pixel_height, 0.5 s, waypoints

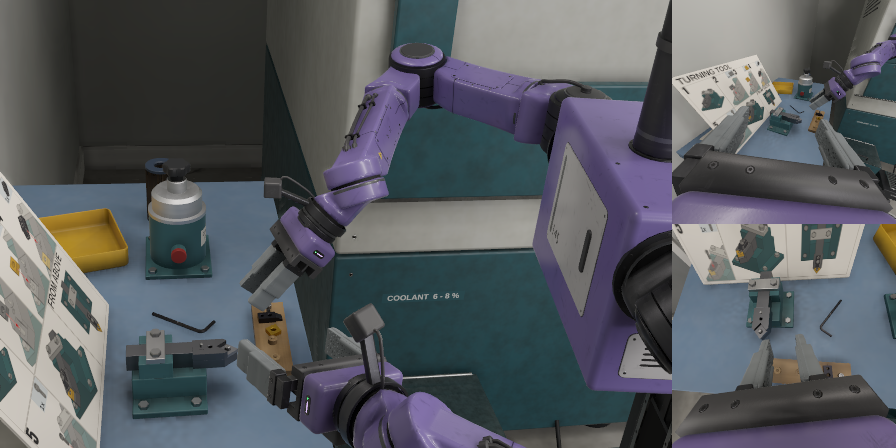R -62 721 1053, -62 75 -23, -35 -1 94, 33. L -4 569 729, -53 18 83, 85 18 50, 94. Camera 842, 4 50 87, 100 -7 0

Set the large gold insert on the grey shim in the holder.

R270288102500426499500 L292349273
